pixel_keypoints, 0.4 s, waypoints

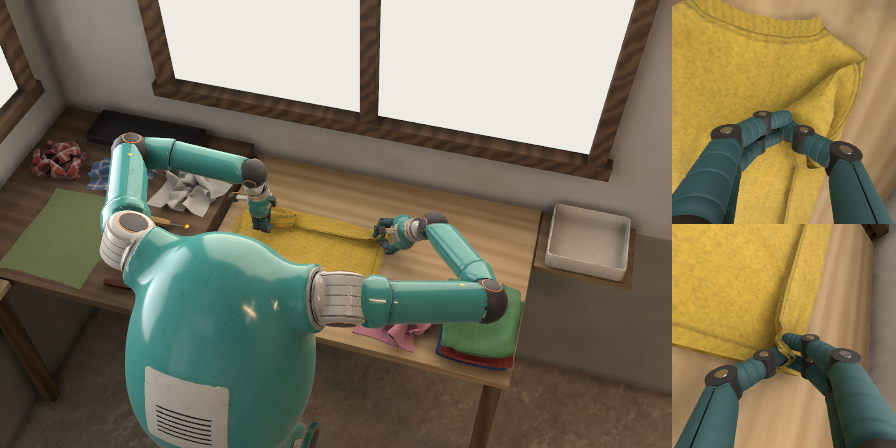R 119 36 2118, -51 13 85, -6 -99 12, 0, tips 0 -4 141, 12 5 145, -12 6 145. L -190 -2 2149, 7 52 85, 21 -84 50, 0, tips 0 4 142, 12 0 142, -12 -8 145. Base. Camera 2407, -2 -66 -75

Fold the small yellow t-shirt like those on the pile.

R568516497542529498542518498t500514492i500487493m500487493 L417481490427501494425515494t500485491i500507496m500516493 B500500500
